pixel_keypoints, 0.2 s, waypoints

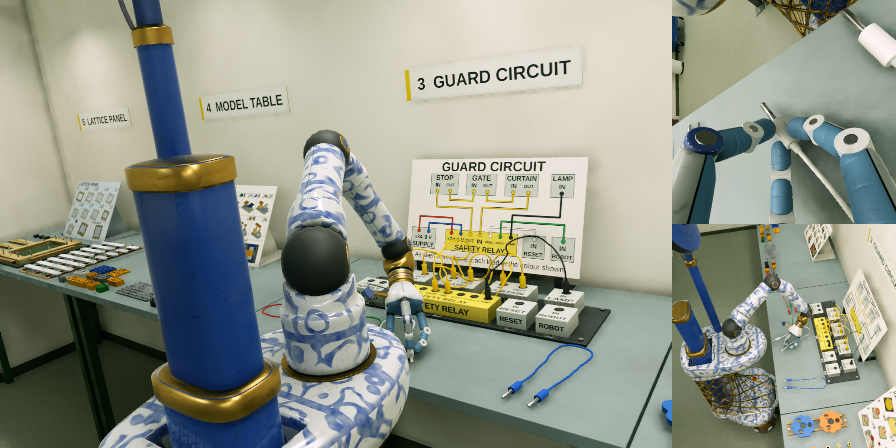R 159 264 1196, 5 81 -58, 11 57 81, 13, tips 0 -17 146, 13 4 146, -12 4 146. Base. Camera 1322, -12 -96 -24

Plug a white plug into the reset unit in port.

R571590493575664503575669495t500500500i494500498m506499498 B500500500
